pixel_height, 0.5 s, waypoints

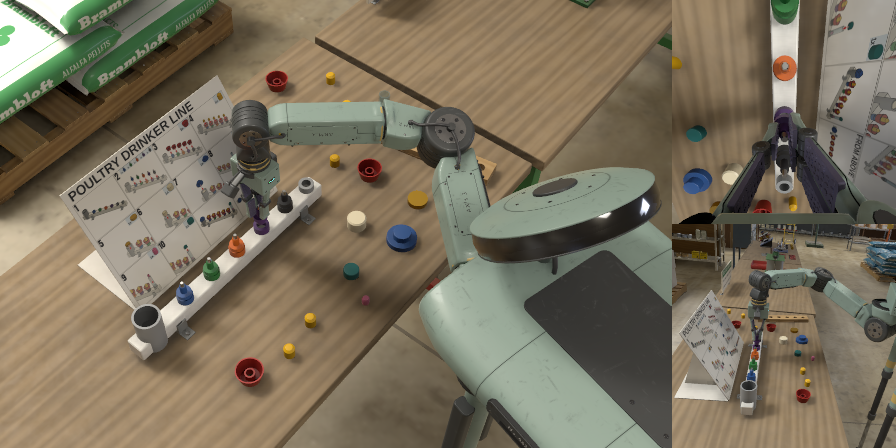R -155 1408 1120, 0 100 0, -77 0 64, 11. Base. Camera 1528, 0 79 61, 100 0 0

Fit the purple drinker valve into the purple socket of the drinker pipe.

R260216089500500500495 B500500500
